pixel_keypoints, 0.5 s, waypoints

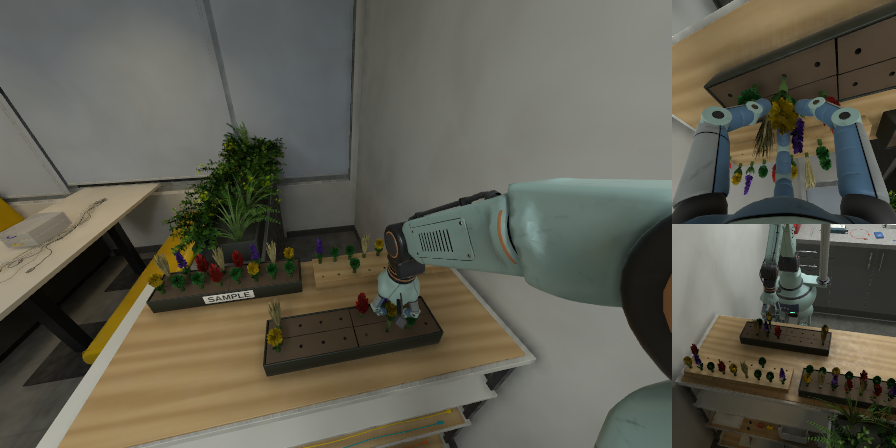R 145 215 580, 4 74 67, -77 -41 49, 32, tips 0 -25 146, 20 12 146, -21 12 146. Base. Camera 660, 0 -84 -54

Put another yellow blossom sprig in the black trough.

R561588513561632518548620505t500504499i496497498m506497498 B500500500
